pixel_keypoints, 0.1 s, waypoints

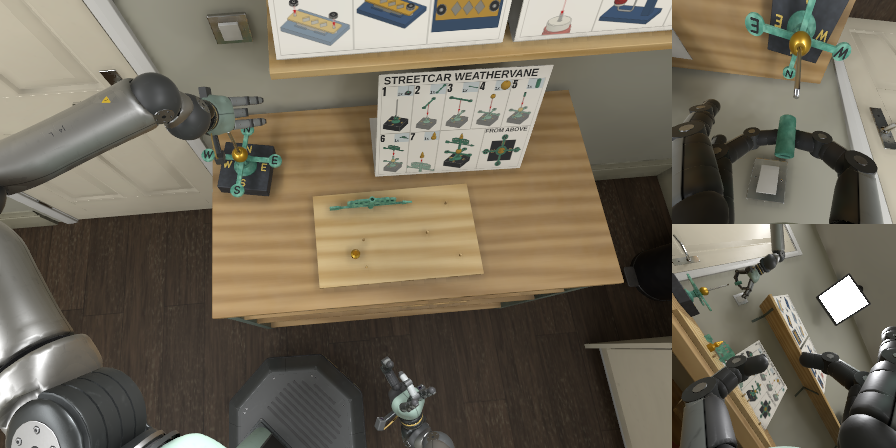R 138 333 954, -29 -87 -39, 44 23 -87, 32, tips 0 -26 129, 23 102 129, 0 24 131, -23 103 129. L -246 -244 918, 3 -27 96, -99 9 5, 9, tips 0 16 128, 23 -78 145, 0 -10 130, -23 -78 146. Base. Camera 1960, -1 -29 -96

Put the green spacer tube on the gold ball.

R569766500551702503565722497t500500500i500500500m500500500r500499501 L370338507383338506391336507t500491496i500500500m500514492r500500500 B500501499
